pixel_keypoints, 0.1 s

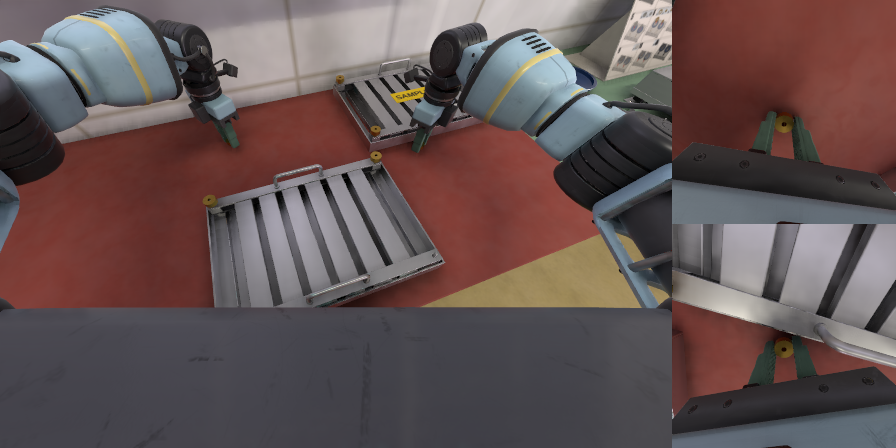R 219 -211 587, 0 50 87, 64 -66 38, 24. L -280 -223 593, 0 50 87, 77 56 -32, 24. Base. Head 0 60. Camera 418, 0 -50 -87

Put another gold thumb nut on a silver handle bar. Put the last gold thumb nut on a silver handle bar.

R602305482580380488587368483 L370300483397373489388365485 B500500500 E500500
